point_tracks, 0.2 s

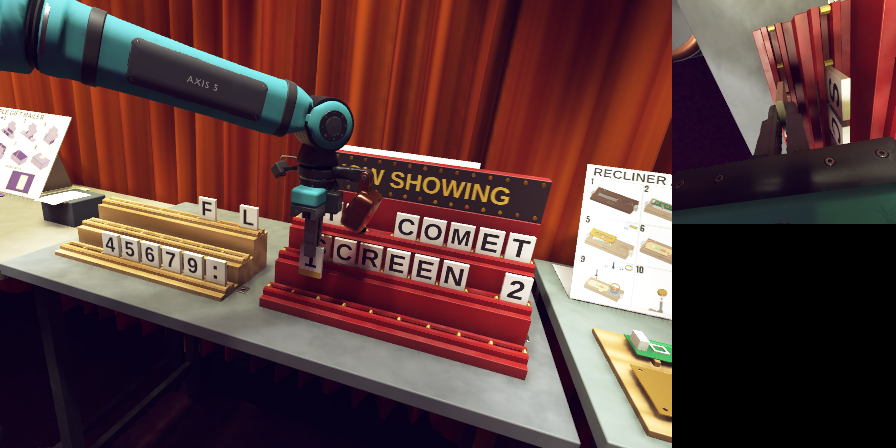R -44 45 694, -10 94 32, 32 -27 91, 7. Camera 400, 9 -94 -32
0: (316.1, 183.6, 0.656)
1: (308.0, 250.1, 0.682)
2: (313.6, 245.2, 0.706)

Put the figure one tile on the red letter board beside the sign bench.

0: (337.1, 199.8, 0.654)
1: (329.3, 265.3, 0.683)
2: (333.0, 261.3, 0.701)
